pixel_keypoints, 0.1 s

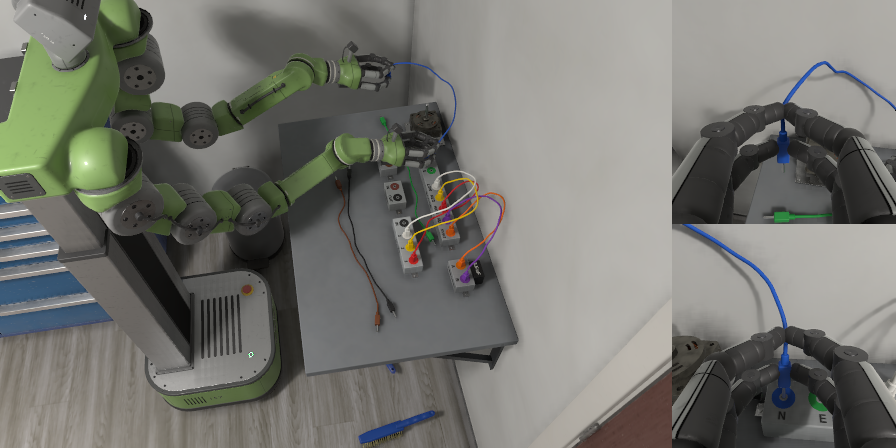R 262 -208 1533, 96 -7 26, 21 79 -58, 0, tips 18 -4 147, 18 7 147, -18 11 146, -18 -11 146. L 142 -421 1551, 94 -9 33, 27 79 -55, 0, tips 18 5 148, 18 -6 147, -18 -11 145, -18 11 145. Base. Camera 1246, -6 -56 -82

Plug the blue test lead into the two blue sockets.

R553390502593383502595391502t500526484i500464476m500468482r500532482 L510272500t500474484i500535477m500529484r500471483 B500500500
